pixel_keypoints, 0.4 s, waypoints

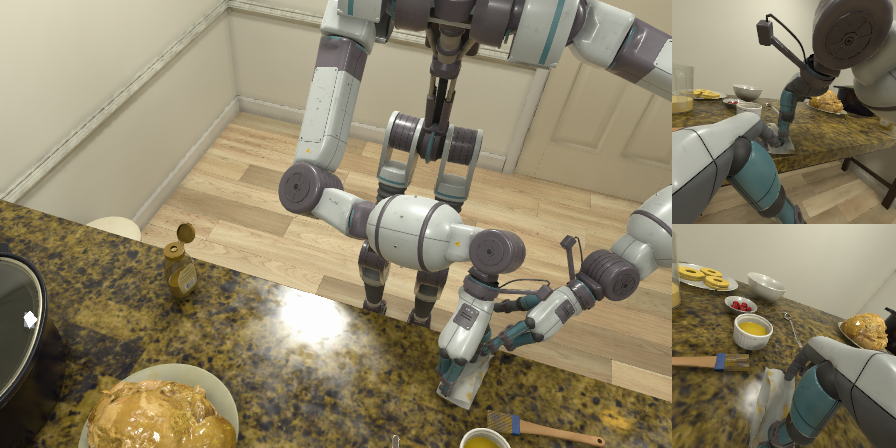R 239 285 1032, 6 76 65, -68 51 -53, 48, tips 18 10 153, 21 104 155, 8 54 91. L 329 217 1117, -72 34 60, 41 -48 77, 84, tips 22 14 152, 21 -127 154, 9 -54 93. Camera 1871, 3 -68 -73

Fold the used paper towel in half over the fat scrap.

R628663505631706502613738505t503501500i500500500m500500500 L709638507659634509649684505t500500500i501498500m500500500
